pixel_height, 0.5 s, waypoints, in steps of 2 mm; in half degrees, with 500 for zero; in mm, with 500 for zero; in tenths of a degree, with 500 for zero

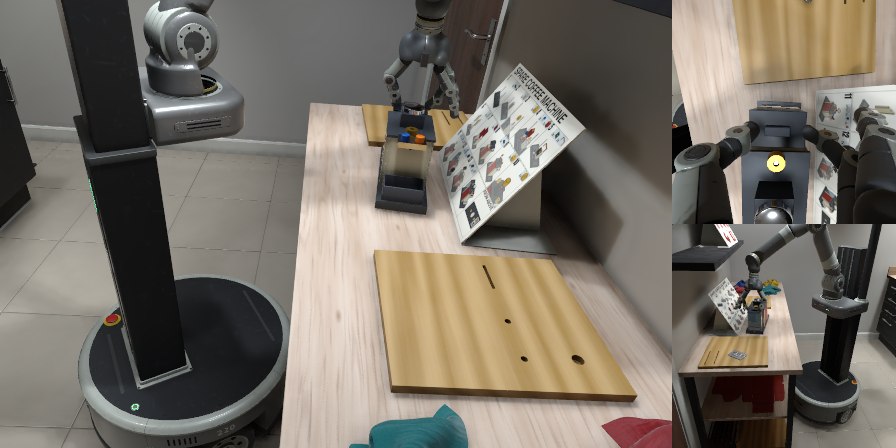R 224 360 1107, 5 97 23, 99 -2 -13, 56, tips 0 -46 176, 30 100 175, 0 34 178, -30 95 176. Base. Camera 1329, 4 55 83, 100 -8 0

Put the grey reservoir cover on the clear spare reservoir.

R415099484500500500518t500496501i500523484m500514500r500529482
